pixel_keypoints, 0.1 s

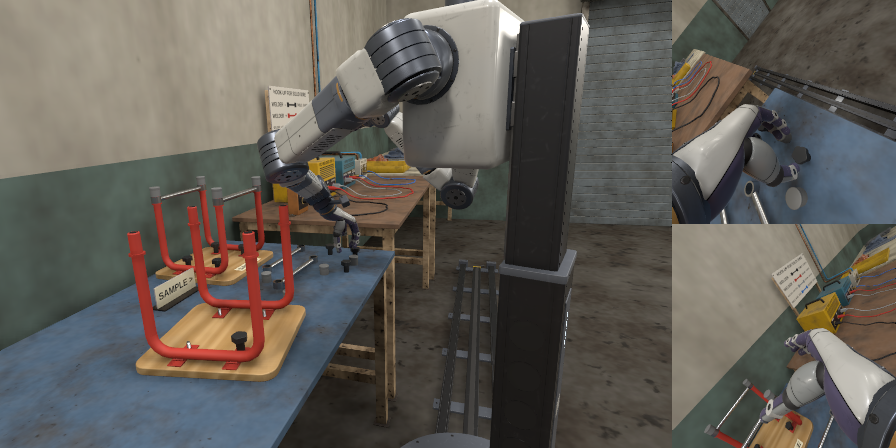R -43 -323 1302, -95 25 18, 8 -36 93, 96, tips 15 -12 123, 21 106 124, 4 106 125, -13 107 122, -28 104 102. L 32 71 1300, 5 97 24, -70 21 -68, 46, tips 15 -16 124, 24 -77 125, 6 -78 125, -10 -40 66, -21 -39 60. Base. Camera 1201, -4 -97 -25

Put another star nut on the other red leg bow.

R521330500 L507479500501539498517530503t500500500i500499500m500500500r500500499l499500499 B500500500
